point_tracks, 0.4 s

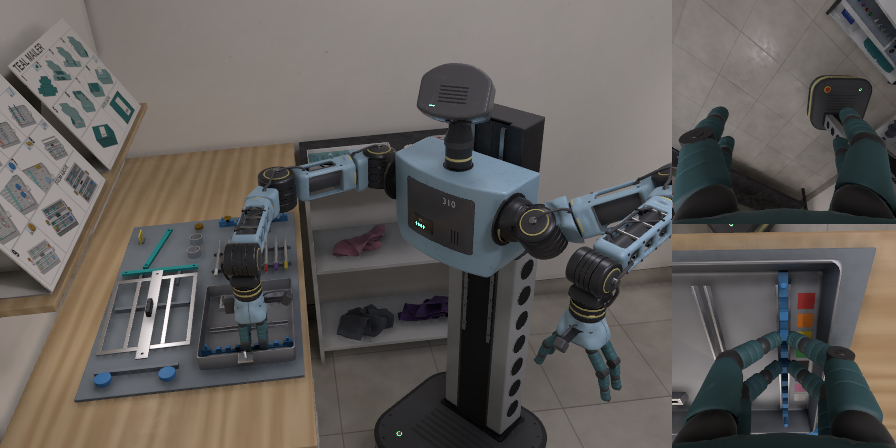R -174 260 1428, 6 86 51, 8 51 -86, 2, tips 19 -9 130, 19 9 131, -19 10 131, -19 -8 130. L 440 267 1192, 6 85 52, -67 -34 65, 112, tips 19 66 131, 19 -66 131, -19 -66 131, -19 66 131. Base. Camera 980, -6 -86 -51
0: (248.2, 298.0, 1.367)
1: (255.4, 338.5, 1.437)
2: (255.2, 345.1, 1.419)
3: (0.019, -0.009, 0.130)
4: (0.019, 0.009, 0.131)
5: (-0.019, 0.010, 0.131)
6: (-0.019, -0.008, 0.130)
10: (584.6, 318.0, 1.130)
11: (544.1, 352.2, 1.235)
12: (610.1, 387.6, 1.149)
13: (0.019, 0.066, 0.131)
14: (0.019, -0.066, 0.131)
15: (-0.019, -0.066, 0.131)
16: (-0.019, 0.066, 0.131)
base: (0.000, 0.000, 0.000)

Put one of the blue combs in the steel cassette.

0: (248.3, 292.8, 1.363)
1: (255.0, 334.4, 1.432)
2: (254.8, 340.4, 1.414)
3: (0.019, 0.007, 0.123)
4: (0.019, -0.018, 0.114)
5: (-0.019, -0.018, 0.114)
6: (-0.019, 0.018, 0.114)
10: (584.7, 318.2, 1.130)
11: (544.1, 352.3, 1.235)
12: (610.2, 387.8, 1.149)
